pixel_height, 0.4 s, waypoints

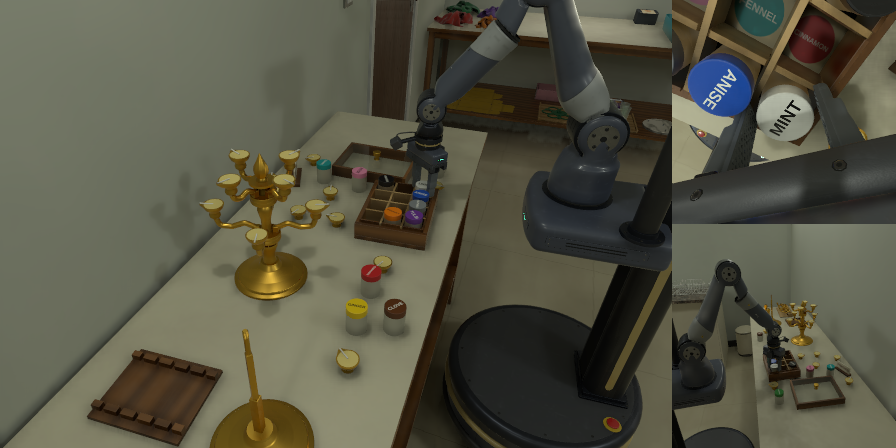R 230 663 1133, 1 100 0, -47 0 88, 51. Base. Camera 729, 0 57 82, 100 0 0

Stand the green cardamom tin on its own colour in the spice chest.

R425171098500500500501 B500500500
